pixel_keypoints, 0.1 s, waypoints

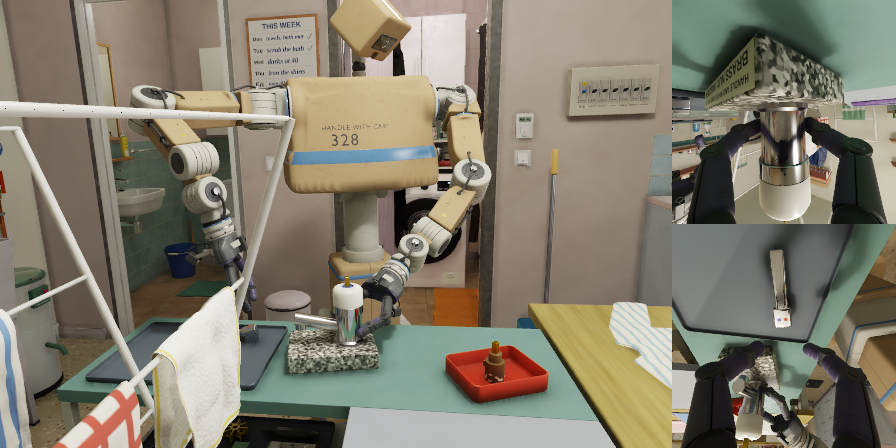R -182 159 975, 34 92 19, 5 -22 97, 45, tips 0 -31 146, 0 30 147. L 29 202 909, -60 58 -56, 74 12 -66, 44, tips 0 29 145, 0 -31 146. Base. Camera 448, -3 -98 -21

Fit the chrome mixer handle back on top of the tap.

R390544501410630501415611507t500500500i500500500 L548595501525660506506650496t500468486i500546478 B500500500
